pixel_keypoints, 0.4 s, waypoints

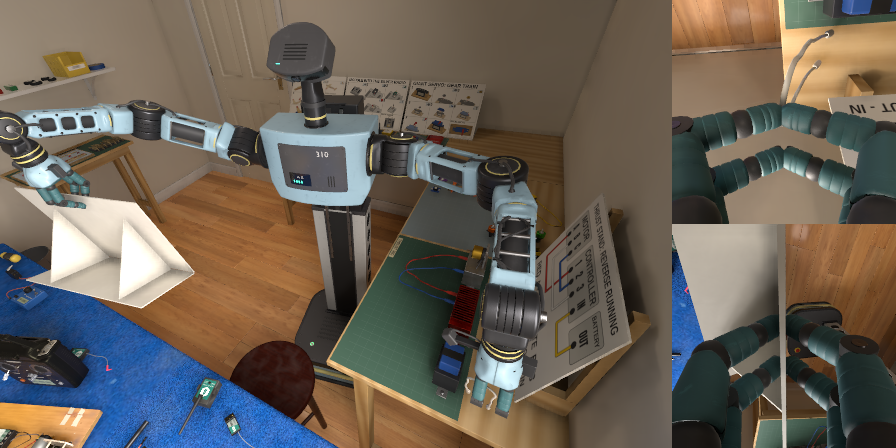R -671 -57 816, 12 66 74, 27 -74 62, 0, tips 19 -6 130, 19 6 130, -19 6 130, -19 -6 130. L 284 300 565, 18 81 55, 54 -55 63, 0, tips 19 4 110, 19 -7 109, -19 -5 111, -19 5 111. Base. Camera 800, -8 -78 -62

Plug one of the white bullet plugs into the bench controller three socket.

R206410499t500526484i500460461m500459458r500540462 L669666423659720441655738433t500496498i500506497m500508495r500493495 B500500500
